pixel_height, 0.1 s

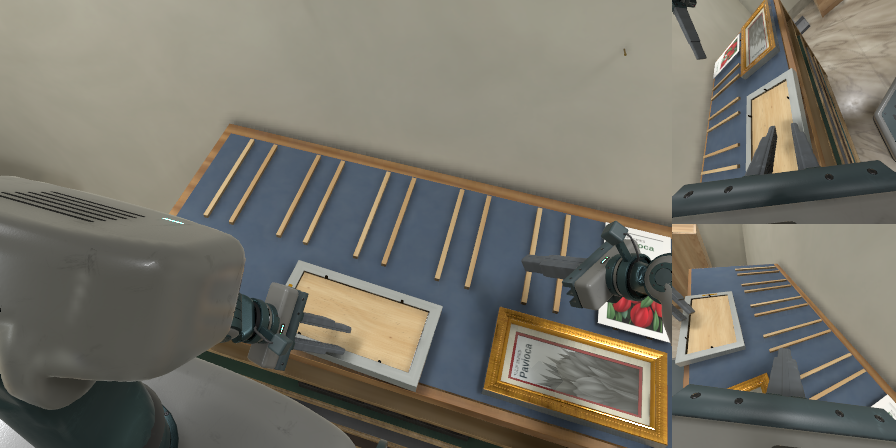R 332 851 591, -50 65 58, 76 0 65, 0. L -4 944 497, 69 69 20, -31 54 -79, 27. Base. Camera 1004, -1 78 63, 100 1 0

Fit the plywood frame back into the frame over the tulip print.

R531262153 L337340066500500500500 B500500500
